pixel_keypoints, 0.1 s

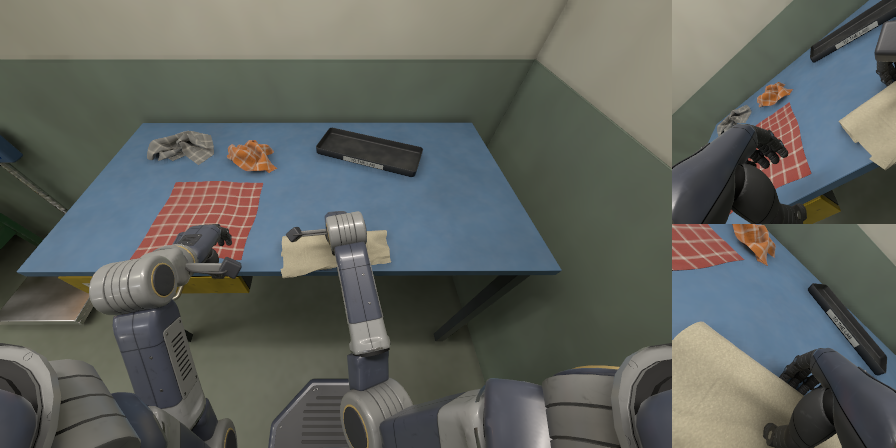R -7 48 705, 0 60 80, -9 -80 60, 52, tips 15 14 125, 21 82 126, 4 81 126, -13 79 122, -27 81 109. L -249 73 559, -1 47 88, 7 88 -47, 60, tips 15 -9 124, 21 -84 125, 4 -84 125, -13 -85 121, -28 -87 109. Base. Head 0 52. Camera 1464, 0 -61 -79

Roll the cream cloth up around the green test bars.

R496484500498538506496512494t501513498i500494499m500496499r500497500l500496500 L362513500385572503389525497t500500500i500500500m500499500r500500500l500500500 B500500500
